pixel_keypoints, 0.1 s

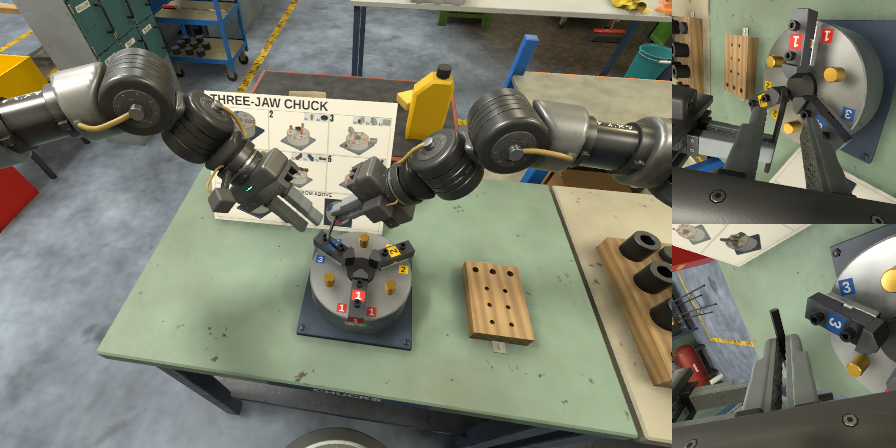R 9 -21 584, -67 28 68, 68 59 43, 6. L -47 -6 539, 68 60 43, -68 28 68, 30. Base. Camera 648, 0 -62 -78

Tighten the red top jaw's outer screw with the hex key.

R557445500500475502508486498 L419429511466506509485493510 B500500500
